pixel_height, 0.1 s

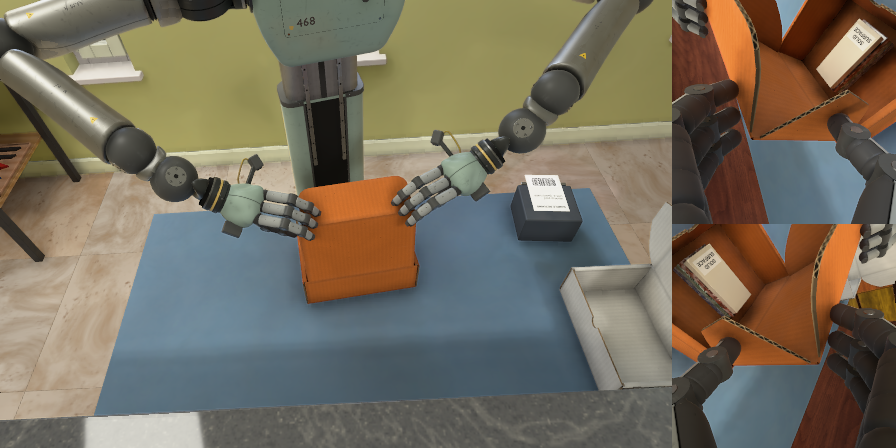R -105 650 536, 84 55 -4, 49 -77 -41, 72, tips 0 -45 145, 23 44 147, 0 44 147, -23 44 147. L 108 650 565, -79 55 -27, 36 77 53, 71, tips 0 46 145, 23 -44 147, 0 -43 146, -23 -44 147. Base. Camera 858, -4 77 64, 100 6 0

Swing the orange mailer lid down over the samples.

R300224203493506488501t500500500i500501500m500501500r500500500 L409208203490494510501t500500500i500500500m500500500r500500500 B500500500
